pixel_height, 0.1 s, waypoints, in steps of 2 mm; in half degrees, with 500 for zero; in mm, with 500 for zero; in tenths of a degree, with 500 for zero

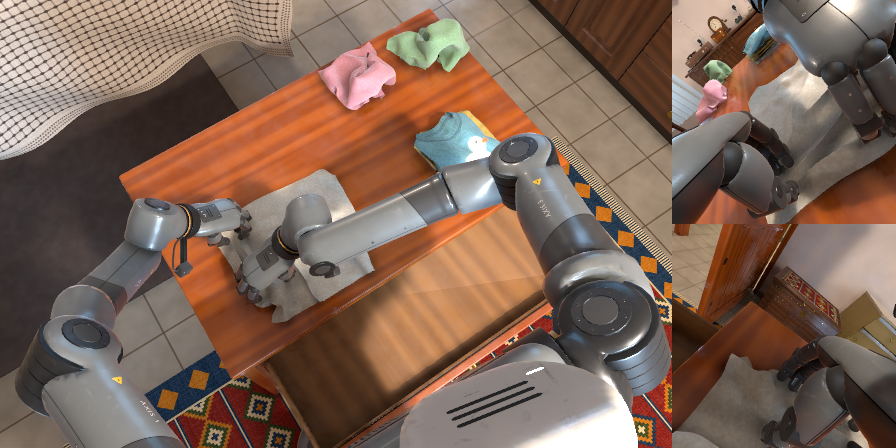R -139 1057 277, -1 100 0, -88 -1 -48, 49, tips 17 13 124, 27 80 125, 6 78 125, -15 75 121. L -224 1058 381, 0 100 1, -84 0 -54, 15, tips 18 -33 122, 25 -64 124, 6 -64 124, -14 -60 121. Base. Camera 1834, -1 93 36, 100 1 0

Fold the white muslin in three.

R270285387500500499493t500505500i500497500m500498500r500500500 L231236386500500500485t501486496i499508498m500504499r500499500
